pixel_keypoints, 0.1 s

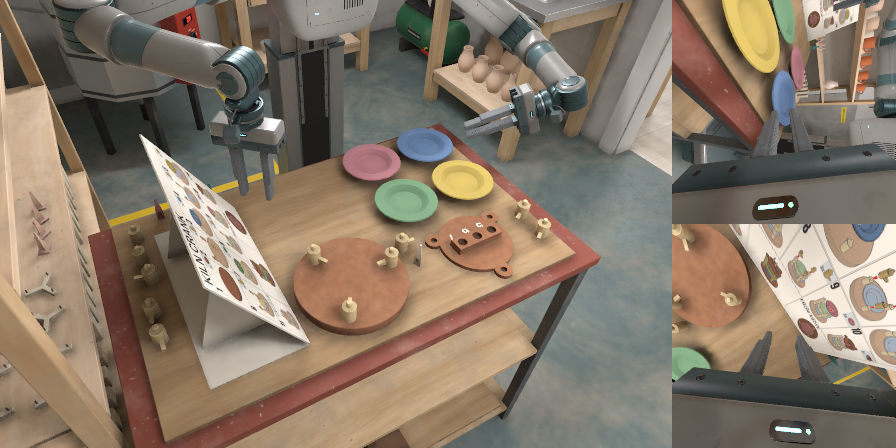R -161 -69 1005, 0 71 71, -97 -18 18, 44. L 354 -249 1302, -92 30 26, -40 -65 -65, 20. Base. Camera 1640, -1 -71 -70

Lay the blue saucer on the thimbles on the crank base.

R413376500 L672345503624356503627375503 B500500500
